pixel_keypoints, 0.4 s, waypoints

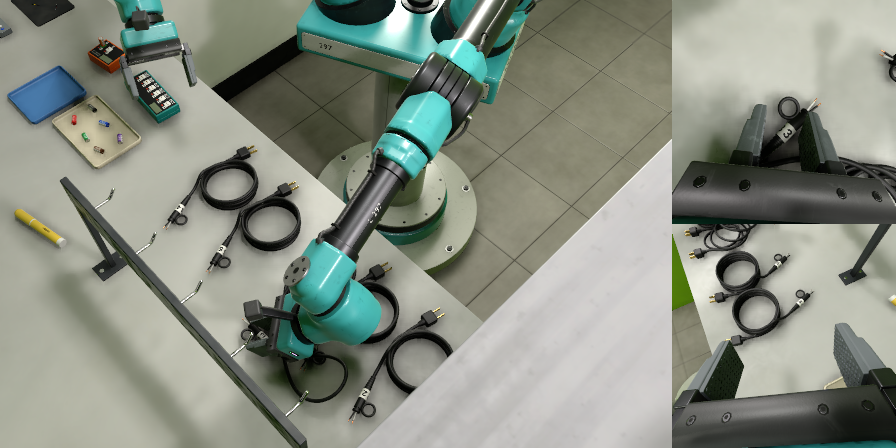R -310 -249 1228, 27 96 10, -91 28 -31, 94. L -122 184 1128, -73 30 61, 11 -84 54, 36. Camera 1067, -1 -55 -84

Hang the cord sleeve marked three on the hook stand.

L477642500426657492424674509
